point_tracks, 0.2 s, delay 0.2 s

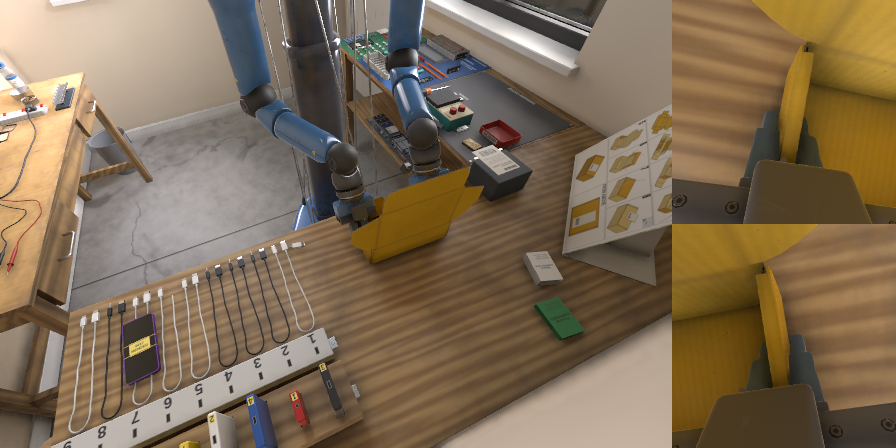R 70 48 802, 25 91 34, -93 32 -17, 13. L 270 -22 837, 25 90 34, -92 33 -19, 13. Base. Camera 688, -6 -62 -78
0: (351.3, 198.5, 0.761)
1: (367.6, 239.2, 0.805)
2: (355.9, 243.4, 0.799)
10: (427.4, 172.7, 0.796)
11: (428.8, 216.9, 0.834)
12: (439.3, 213.0, 0.840)
base: (0.000, 0.000, 0.000)

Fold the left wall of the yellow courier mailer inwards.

0: (351.1, 201.0, 0.767)
1: (366.1, 241.6, 0.812)
2: (356.4, 245.0, 0.807)
10: (426.1, 178.6, 0.810)
11: (428.9, 221.3, 0.849)
12: (436.9, 218.1, 0.854)
